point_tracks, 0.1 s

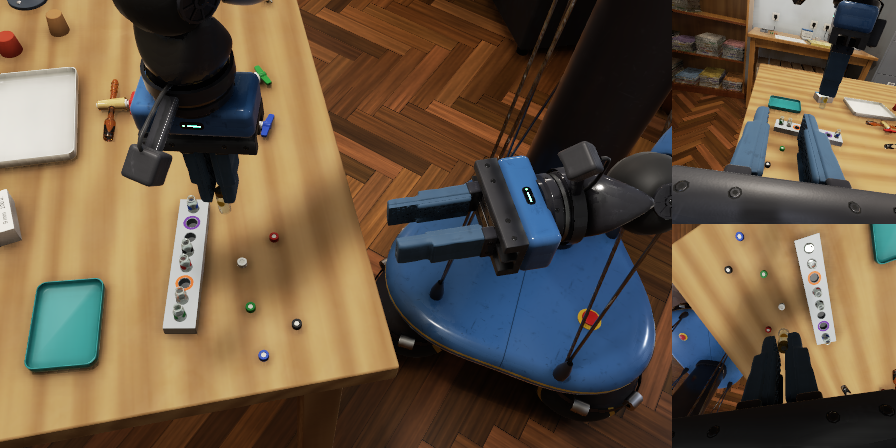R -111 -38 593, 0 55 83, -100 -5 4, 10. L 61 5 557, -99 15 -5, -15 -82 56, 30. Camera 622, 5 -57 -82
0: (193.9, 90.2, 0.493)
1: (233.7, 183.7, 0.593)
2: (202.0, 182.1, 0.594)
10: (535.4, 209.2, 0.563)
11: (398.3, 206.4, 0.571)
12: (410.2, 252.6, 0.543)

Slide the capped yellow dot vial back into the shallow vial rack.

0: (163.8, 90.8, 0.523)
1: (200.6, 180.3, 0.622)
2: (173.5, 179.7, 0.621)
10: (536.2, 208.9, 0.563)
11: (399.2, 206.1, 0.571)
12: (411.2, 252.3, 0.543)
